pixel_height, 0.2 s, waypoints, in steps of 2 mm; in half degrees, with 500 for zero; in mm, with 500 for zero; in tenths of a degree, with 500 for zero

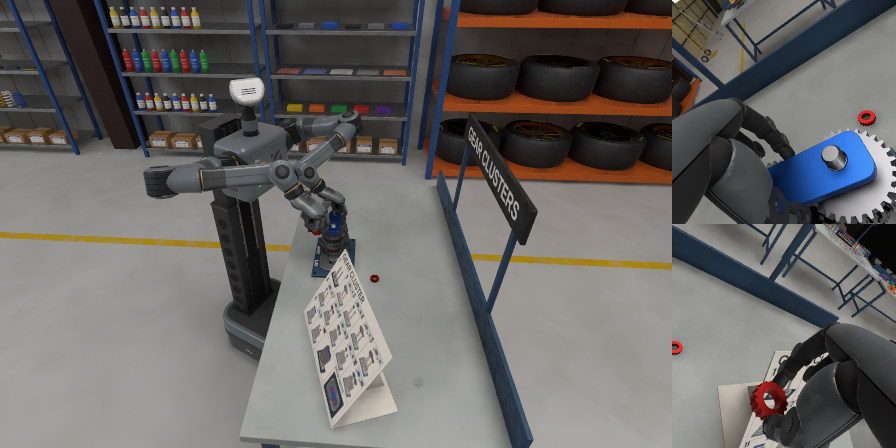R -66 712 963, 1 100 0, 89 -1 -45, 14, tips 17 25 123, 25 67 124, 6 45 63, -14 42 56. L -5 823 1191, 3 100 -5, -100 2 -9, 29, tips 17 -14 123, 26 -73 125, 6 -45 64, -14 -43 57. Base. Camera 1881, 0 58 81, 100 0 0

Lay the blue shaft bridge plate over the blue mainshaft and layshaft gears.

R315229584500499500486t506533487i497466483m500500500r500499501 L334217530500500500505t500504500i500498500m500500500r500500500 B500500500
